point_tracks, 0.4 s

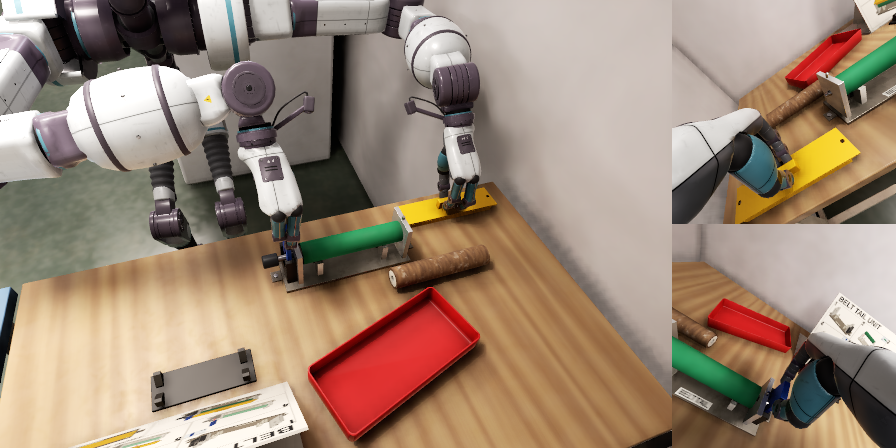R -93 16 758, -4 66 75, 29 73 -62, 14, tips 22 33 153, 24 80 155, 9 55 80. L 260 -59 965, -3 67 74, -30 -72 63, 10, tips 21 -41 154, 30 -71 155, 5 -71 155. Base. Camera 717, 3 -66 -75
0: (280.1, 183.6, 0.668)
1: (282.2, 224.9, 0.769)
2: (286.3, 238.7, 0.748)
3: (0.022, 0.033, 0.153)
4: (0.024, 0.080, 0.155)
5: (0.009, 0.055, 0.080)
10: (460.3, 157.2, 0.875)
11: (444.0, 193.4, 0.974)
12: (450.2, 202.2, 0.955)
13: (0.021, -0.041, 0.154)
14: (0.030, -0.071, 0.155)
15: (0.005, -0.071, 0.155)
base: (0.000, 0.000, 0.000)

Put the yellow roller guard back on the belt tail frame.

0: (280.4, 188.7, 0.676)
1: (283.3, 231.6, 0.772)
2: (285.6, 239.7, 0.760)
3: (0.023, 0.044, 0.150)
4: (0.024, 0.070, 0.152)
5: (0.009, 0.055, 0.079)
10: (460.3, 157.4, 0.876)
11: (445.0, 195.1, 0.971)
12: (449.1, 200.9, 0.959)
13: (0.021, -0.047, 0.152)
14: (0.030, -0.067, 0.153)
15: (0.006, -0.069, 0.154)
base: (0.000, 0.000, 0.001)
